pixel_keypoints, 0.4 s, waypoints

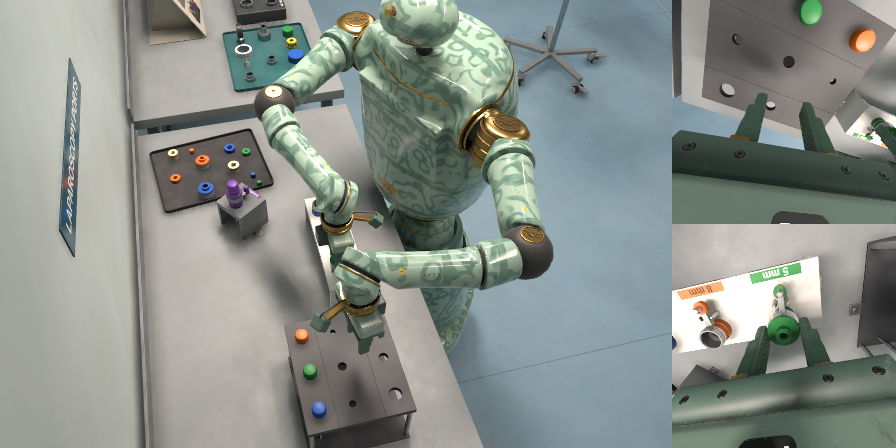R 2 79 1402, 0 64 77, 26 74 -62, 35. L 42 213 1160, 1 65 76, -39 -70 60, 40. Base. Camera 1254, 0 -65 -76

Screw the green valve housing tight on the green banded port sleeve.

R500501500500539499501564501 L523616500 B500500500
